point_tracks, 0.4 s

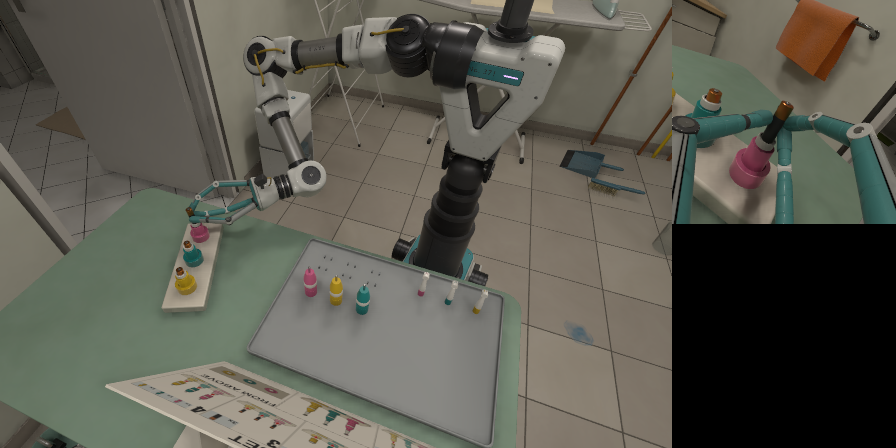R -336 -26 865, -93 30 -20, -36 -66 66, 7, tips 0 -19 199, 5 3 199, -4 3 199. Base. Camera 704, 1 -69 -72
0: (242.4, 197.4, 0.889)
1: (193.1, 215.9, 0.856)
2: (191.9, 208.5, 0.874)
3: (0.000, -0.019, 0.199)
4: (0.005, 0.003, 0.199)
5: (-0.004, 0.003, 0.199)
base: (0.000, 0.000, 0.000)

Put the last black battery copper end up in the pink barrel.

0: (243.8, 200.4, 0.896)
1: (194.2, 216.7, 0.863)
2: (193.4, 211.3, 0.876)
3: (0.000, -0.015, 0.198)
4: (0.000, 0.000, 0.197)
5: (0.001, 0.000, 0.197)
